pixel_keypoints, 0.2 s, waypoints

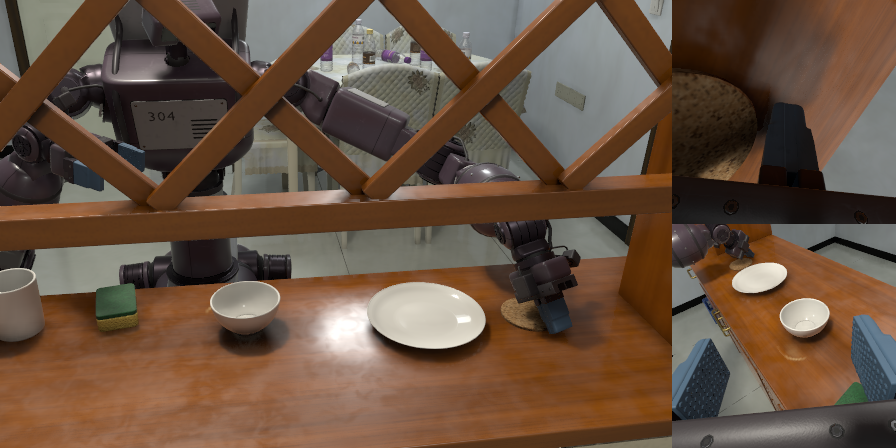R -370 -93 1087, 91 32 -28, -39 37 -84, 94. L 370 165 1062, 32 93 -16, 38 -28 -88, 0. Camera 629, 1 -90 -44

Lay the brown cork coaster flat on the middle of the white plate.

R228386500 L693550503724650500715653505
